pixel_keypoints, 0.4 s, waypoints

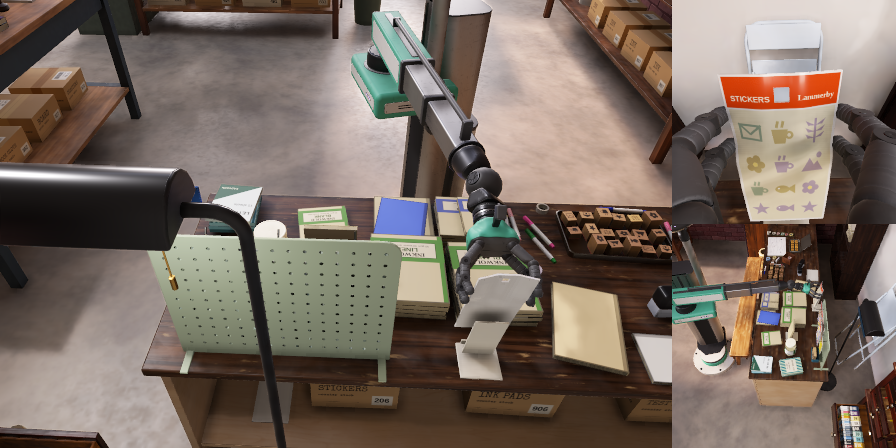R 290 123 876, -5 82 -56, -100 -4 4, 100, tips 18 -60 147, 18 57 147, -18 58 147, -18 -58 147. Camera 888, 0 -75 -67

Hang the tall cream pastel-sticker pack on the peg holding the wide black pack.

R632467556672540550609537550t500500500i500498501m500499501r500503500
